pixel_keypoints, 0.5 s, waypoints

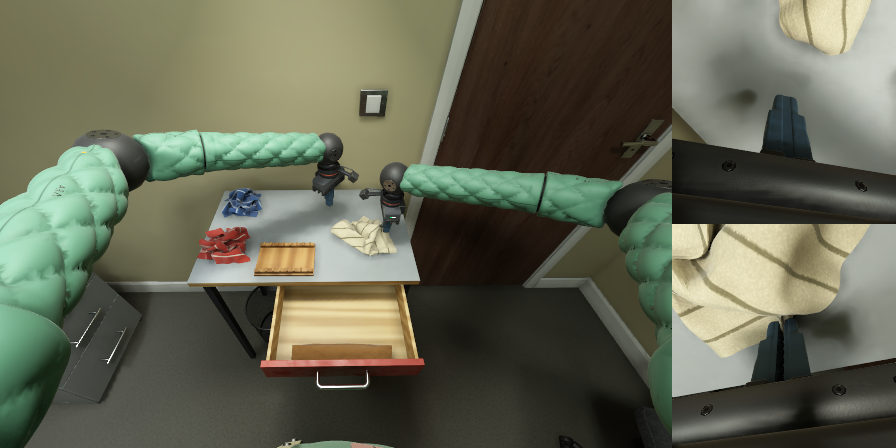R 170 13 934, 1 69 73, 0 -73 69, 3. L -23 -77 954, 0 69 72, -61 57 -55, 0. Base. Head 0 46. Camera 1517, 0 -69 -73

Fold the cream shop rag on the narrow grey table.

R563454515557496517556491510 L492423500490469497495462503 B500500500
